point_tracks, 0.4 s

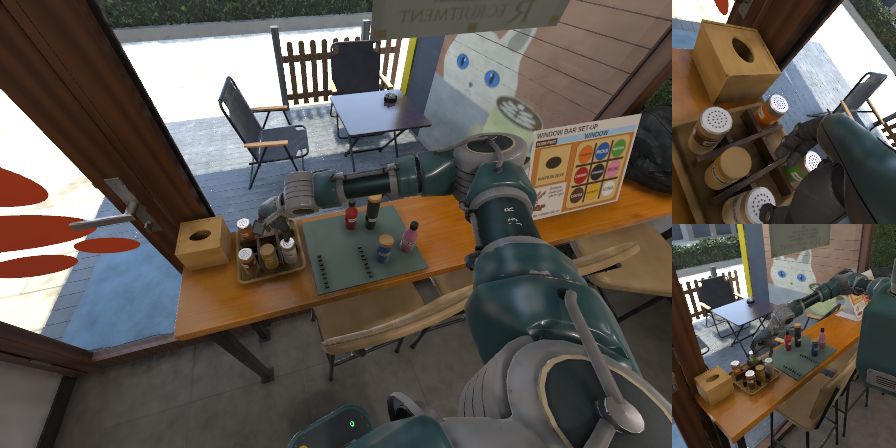R -156 22 678, 0 64 77, -76 -50 41, 48, tips 15 15 125, 24 78 126, 6 78 126, -10 41 61, -22 40 55. Base. Head -25 50. Camera 1608, 0 -64 -77
0: (268.2, 199.6, 0.586)
1: (285.7, 237.6, 0.664)
2: (268.9, 224.8, 0.692)
3: (0.015, 0.015, 0.125)
4: (0.024, 0.078, 0.126)
5: (0.006, 0.078, 0.126)
6: (-0.010, 0.041, 0.061)
7: (-0.022, 0.040, 0.055)
base: (0.000, 0.000, 0.000)
head: (-0.433, 0.871)

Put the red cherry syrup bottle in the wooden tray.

0: (301.9, 176.6, 0.594)
1: (314.7, 217.4, 0.671)
2: (298.5, 204.6, 0.701)
3: (0.015, 0.016, 0.125)
4: (0.024, 0.077, 0.126)
5: (0.006, 0.077, 0.126)
6: (-0.010, 0.041, 0.064)
7: (-0.021, 0.038, 0.058)
